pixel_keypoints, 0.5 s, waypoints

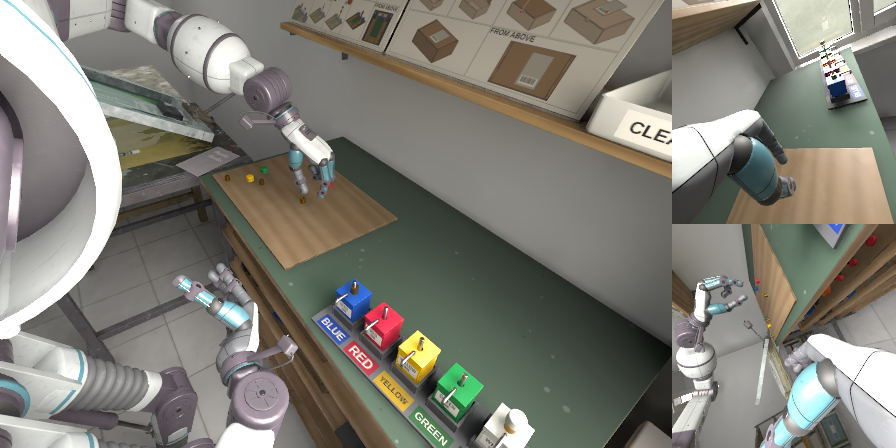R -242 100 641, -69 -72 7, 9 2 100, 119, tips 21 -14 152, 30 130 154, 6 130 155. L -58 -87 876, -2 78 62, -92 -25 29, 12, tips 22 -35 153, 23 -81 155, 9 -54 93. Base. Camera 1395, 3 -77 -63

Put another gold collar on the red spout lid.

R412652501349588500384572500t500500500i500500500m500500500 L465381633459438621473441624t500500500i500500500m500500500 B500500500
